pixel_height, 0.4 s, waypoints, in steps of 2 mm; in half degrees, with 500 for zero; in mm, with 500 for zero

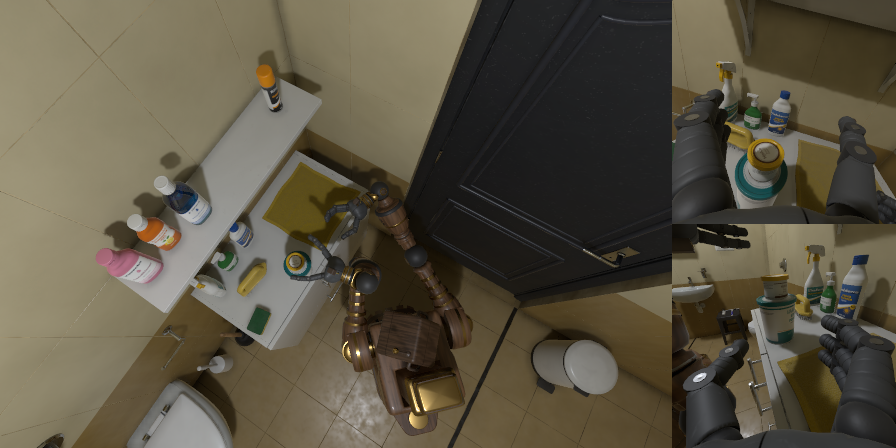R -63 1350 419, -77 5 -64, -64 -3 77, 83, tips 0 -52 145, 23 50 147, 0 50 147, -23 50 147. L -168 1192 256, -93 -2 37, 37 -15 92, 126, tips 0 76 145, 23 -74 147, 0 -74 147, -23 -74 147. Camera 2275, -5 95 30, 100 5 0

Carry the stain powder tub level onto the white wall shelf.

R336227447500500501501t500500500i500500500m500500500r500500500 L305259525494500502500i500500500m500500500r500500500
